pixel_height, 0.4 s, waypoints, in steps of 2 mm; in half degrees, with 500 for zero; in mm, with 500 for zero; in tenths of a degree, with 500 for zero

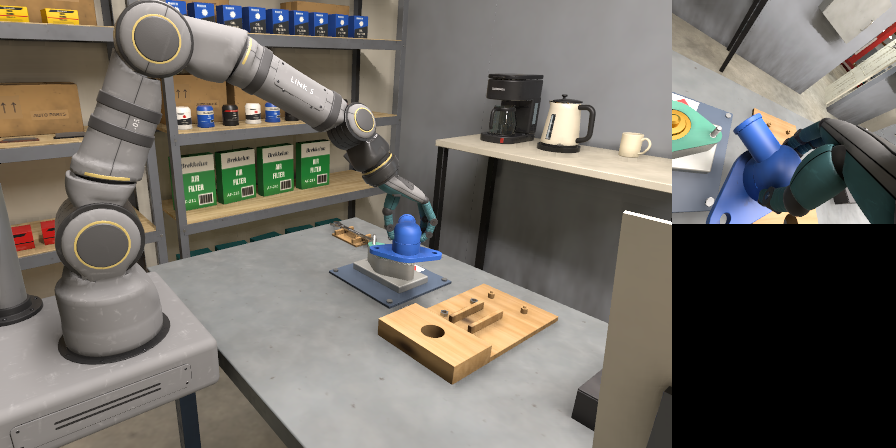R 129 297 776, -1 100 -2, 100 2 6, 41, tips 12 16 104, 18 70 107, 3 68 106. Base. Camera 1266, 1 34 94, 100 -2 0

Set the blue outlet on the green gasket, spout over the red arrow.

R395219481500558499485t503534487i499485498m501477493
